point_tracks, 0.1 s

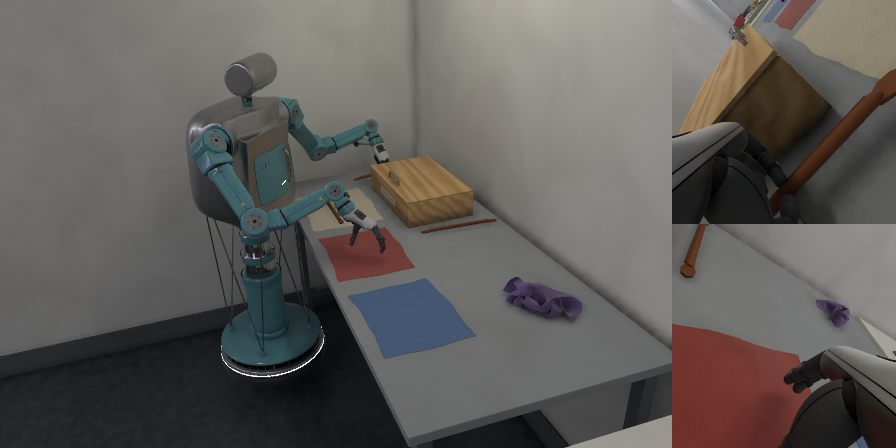R 107 73 1896, 8 89 44, 88 14 -45, 96, tips 15 -12 123, 21 106 124, 4 106 125. L 223 -232 2544, 19 86 48, -39 -38 84, 4, tips 18 -33 106, 18 -59 108, 7 -44 64. Base. Camera 963, -8 -89 -44
0: (364.0, 212.9, 1.843)
1: (351.0, 241.6, 1.923)
2: (381.5, 247.0, 1.870)
3: (0.015, -0.012, 0.123)
4: (0.021, 0.106, 0.124)
5: (0.004, 0.106, 0.125)
10: (379.2, 149.0, 2.487)
11: (382.0, 172.1, 2.554)
12: (384.4, 173.7, 2.534)
13: (0.018, -0.033, 0.106)
14: (0.018, -0.059, 0.108)
15: (0.007, -0.044, 0.064)
base: (0.000, 0.000, 0.000)

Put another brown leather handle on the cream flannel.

0: (364.0, 212.9, 1.843)
1: (351.0, 241.6, 1.922)
2: (381.5, 247.0, 1.870)
10: (372.9, 151.0, 2.476)
11: (375.6, 174.2, 2.543)
12: (378.1, 175.4, 2.527)
13: (0.018, -0.035, 0.105)
14: (0.019, -0.056, 0.107)
